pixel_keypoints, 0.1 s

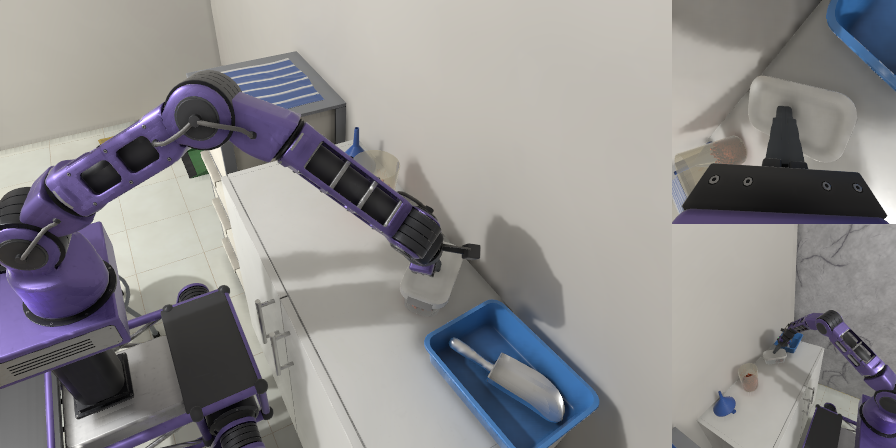R 201 83 941, 33 29 90, -27 94 -20, 0. Camera 799, 1 -71 -70

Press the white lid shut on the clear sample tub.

R588545508598556507596574506
